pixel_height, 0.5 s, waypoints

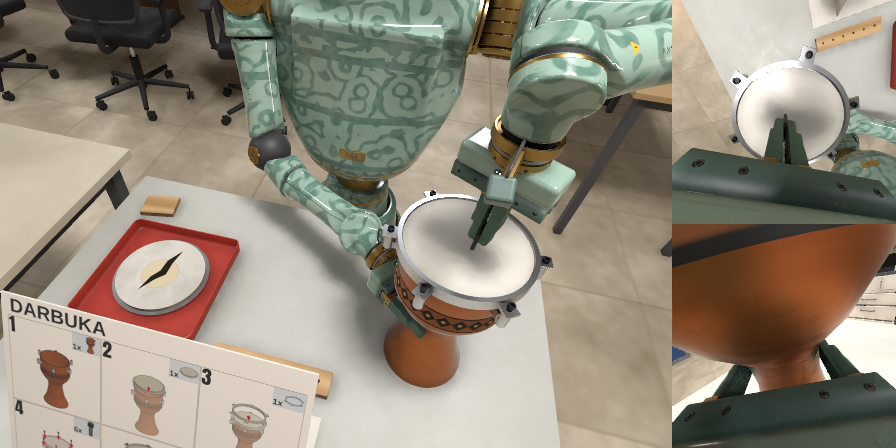R 204 603 371, 60 10 -79, -80 0 -60, 82. L 205 375 354, 0 100 1, -72 -1 70, 4. Base. Camera 732, 4 72 69, 100 -5 0

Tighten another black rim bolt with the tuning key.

R437314130500500500490 L507269357499383499496 B500500500
